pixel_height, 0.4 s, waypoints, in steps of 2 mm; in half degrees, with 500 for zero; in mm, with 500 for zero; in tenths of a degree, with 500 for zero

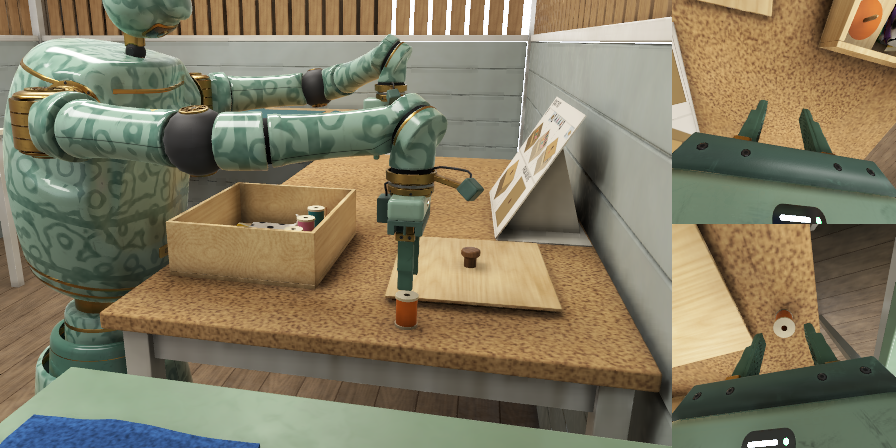R 104 320 818, 0 100 -1, -24 -1 -97, 55. L 118 240 1334, 0 100 0, -97 0 25, 46. Base. Camera 1202, 0 29 96, 100 0 0

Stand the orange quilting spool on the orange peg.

R405302417 L388153481 B500500500
